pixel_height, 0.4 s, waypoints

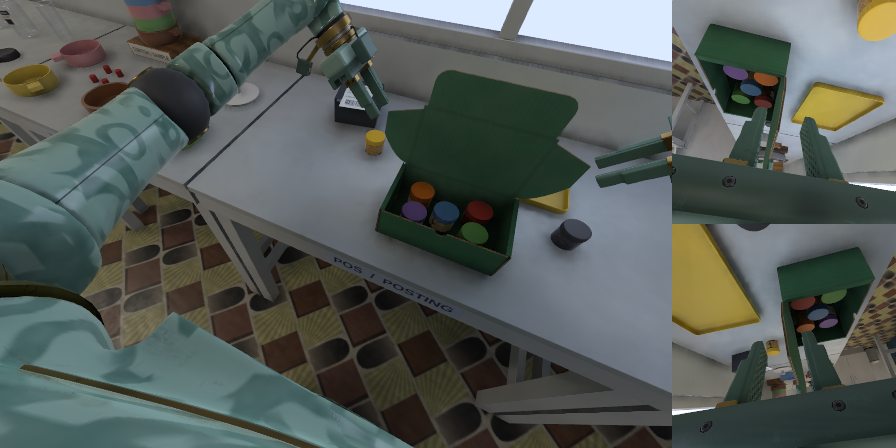R 428 313 324, -58 76 29, -45 0 -90, 36. L 80 311 496, 58 76 -29, 45 0 89, 35. Base. Camera 499, 0 82 57, 100 0 0

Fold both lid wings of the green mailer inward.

R586175167500500500494 L382116169500499500491 B500500500
